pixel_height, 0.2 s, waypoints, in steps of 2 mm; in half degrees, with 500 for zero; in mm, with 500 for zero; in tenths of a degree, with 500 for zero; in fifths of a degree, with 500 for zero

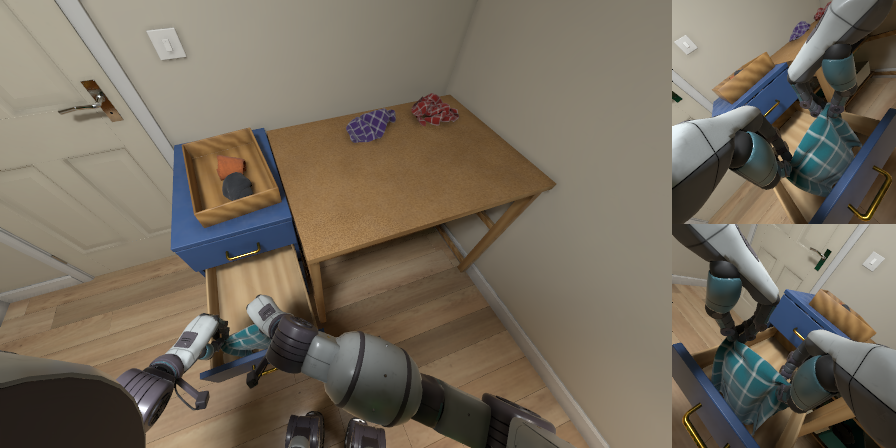R -189 746 191, -6 99 9, -64 -11 76, 0, tips 23 52 151, 31 70 155, 5 69 153. L -318 744 145, 1 99 11, -5 11 -99, 0, tips 22 -53 151, 31 -69 154, 6 -66 152. Base. Head 7 54. Camera 1488, 0 81 58, 100 0 0

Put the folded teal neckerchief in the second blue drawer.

R269324363501500500500t501518492i499483493m501496498 L220341364501500500500t502482492i499515494m500502499 B500500500
